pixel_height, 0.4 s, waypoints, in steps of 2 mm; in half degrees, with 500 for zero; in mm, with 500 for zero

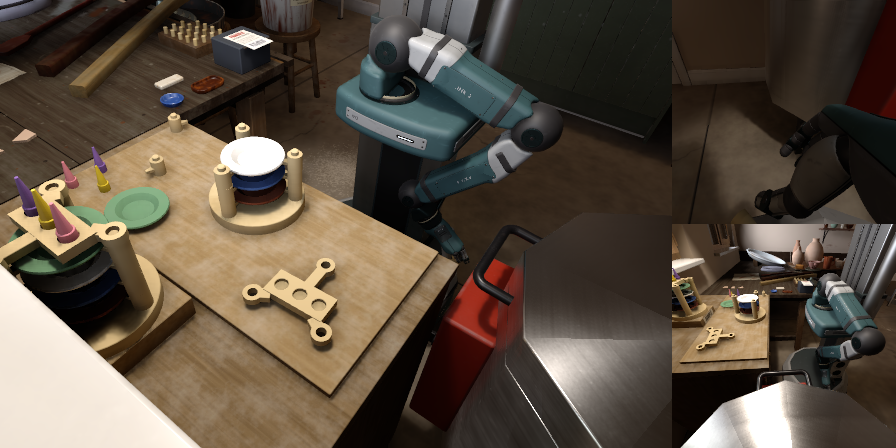R 400 922 852, 51 82 27, 35 9 -93, 31, tips 15 15 125, 15 78 125, 6 43 74. Camera 1294, 4 70 72, 100 -5 0

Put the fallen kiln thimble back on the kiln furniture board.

R454263161500500500499t500500500i500500499m500500500
